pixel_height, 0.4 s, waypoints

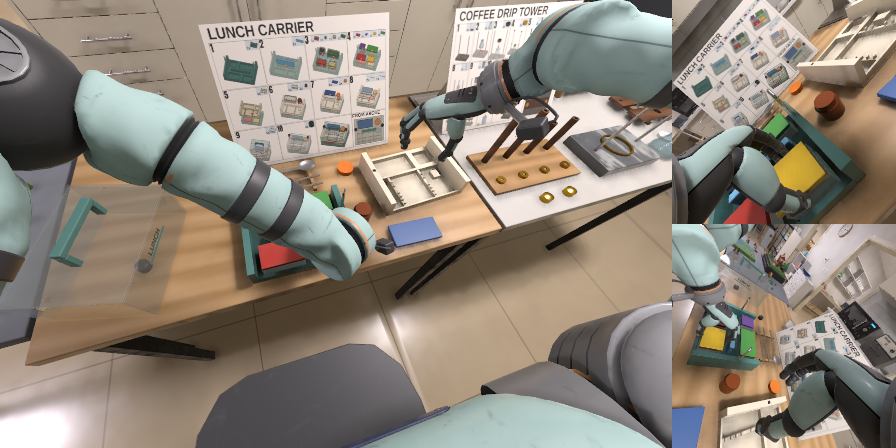R 171 297 331, 0 100 0, -90 0 44, 53, tips 13 6 105, 18 72 105, 4 72 105. L 8 460 235, 2 100 0, 29 0 -96, 47, tips 14 -7 105, 18 -66 105, 3 -66 105. Base. Camera 510, 5 86 51, 100 -6 0

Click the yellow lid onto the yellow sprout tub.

R423148212500500500499t500500500i500501500m499501500 L325237051499500500485t501479498i499513498m500507499 B500500500
